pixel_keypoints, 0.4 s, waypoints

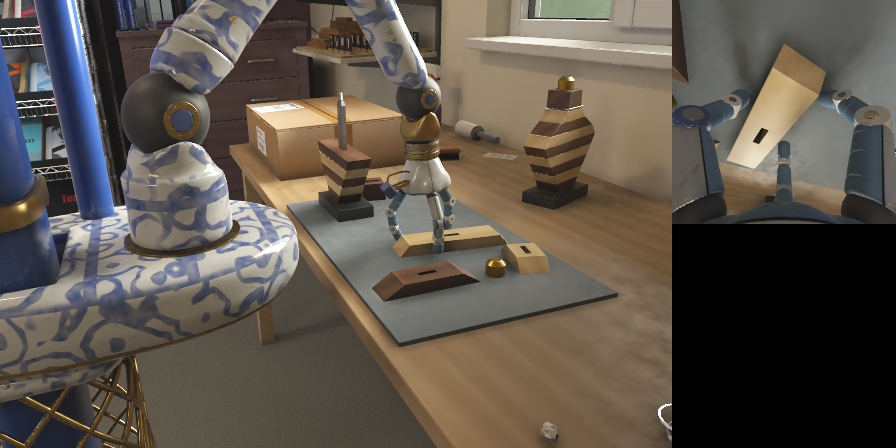R 167 21 1051, 12 92 36, -19 -34 92, 86, tips 0 -51 147, 44 26 147, -44 25 147. Base. Camera 431, -4 -93 -36

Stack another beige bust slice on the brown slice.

R586422500599529504582502496t500505500i496497500m504498500 B500500500
